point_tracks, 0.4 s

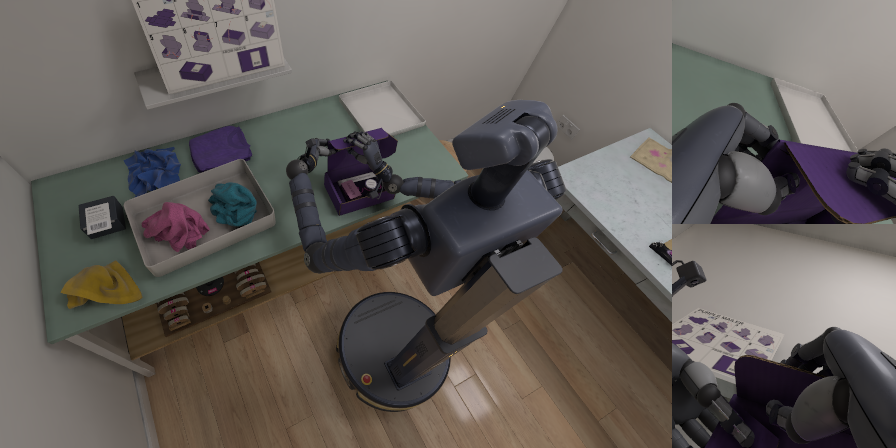R 42 -286 1314, -83 -45 33, 1 -60 -80, 15, tips 16 34 123, 22 64 125, 4 64 125, -13 65 122, -28 69 109. L 2 -282 1359, 86 -8 51, 39 75 -53, 3, tips 15 -39 123, 20 -56 125, 4 -56 124, -12 -57 121, -27 -57 109. Base. Camera 2001, 6 -53 -85
0: (375.7, 156.4, 1.275)
1: (346.5, 147.0, 1.328)
2: (346.8, 139.5, 1.300)
3: (0.016, 0.034, 0.123)
4: (0.022, 0.064, 0.125)
5: (0.004, 0.064, 0.125)
6: (-0.013, 0.065, 0.122)
7: (-0.028, 0.069, 0.109)
10: (306.6, 146.3, 1.298)
11: (336.8, 149.0, 1.353)
12: (334.4, 145.1, 1.365)
13: (0.015, -0.039, 0.123)
14: (0.020, -0.056, 0.125)
15: (0.004, -0.056, 0.124)
16: (-0.012, -0.057, 0.121)
17: (-0.027, -0.057, 0.109)
base: (0.000, 0.000, 0.000)

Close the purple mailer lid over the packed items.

0: (377.8, 147.6, 1.238)
1: (348.4, 147.3, 1.311)
2: (347.5, 135.6, 1.283)
3: (0.015, 0.027, 0.124)
4: (0.021, 0.067, 0.125)
5: (0.004, 0.067, 0.125)
6: (-0.013, 0.068, 0.122)
7: (-0.027, 0.072, 0.109)
10: (306.7, 146.4, 1.298)
11: (336.7, 148.9, 1.353)
12: (334.6, 145.4, 1.364)
13: (0.019, -0.063, 0.111)
14: (0.020, -0.041, 0.119)
15: (0.005, -0.048, 0.119)
16: (-0.012, -0.053, 0.119)
17: (-0.027, -0.058, 0.109)
